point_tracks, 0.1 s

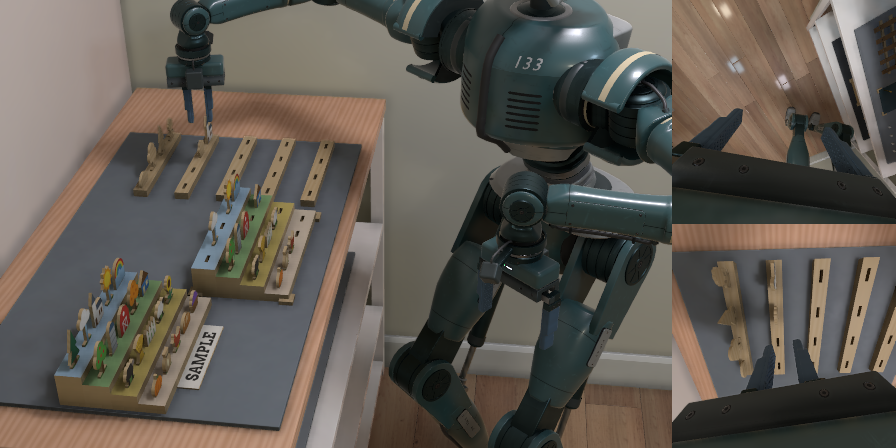R -273 -218 2248, 3 85 53, 100 -5 3, 26. L 263 142 1646, 2 85 53, -64 -40 66, 110. Base. Camera 1129, -2 -85 -53
0: (193.4, 58.8, 2.184)
1: (187.6, 114.7, 2.247)
2: (210.5, 113.7, 2.248)
10: (519.5, 251.8, 1.582)
11: (482.2, 300.4, 1.689)
12: (547.9, 340.5, 1.603)
base: (0.000, 0.000, 0.000)

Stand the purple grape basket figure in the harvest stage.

0: (192.6, 72.0, 2.229)
1: (187.2, 125.5, 2.295)
2: (209.0, 126.4, 2.289)
10: (519.2, 252.0, 1.582)
11: (482.0, 300.6, 1.689)
12: (547.8, 340.7, 1.603)
